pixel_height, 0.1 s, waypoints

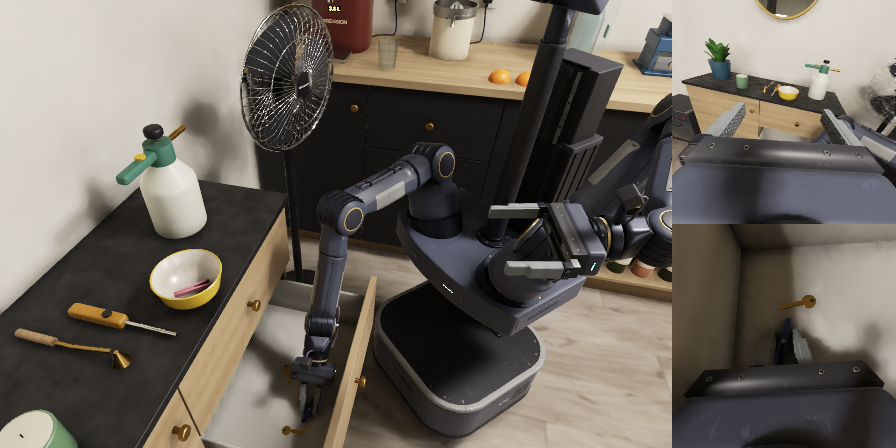R -76 1091 546, -14 76 -63, -98 0 21, 24. L 256 431 479, -99 7 8, 8 -5 100, 110. Camera 1110, 0 64 77, 100 0 0

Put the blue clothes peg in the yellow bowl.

R308406019500500500476 L504237678500500500500
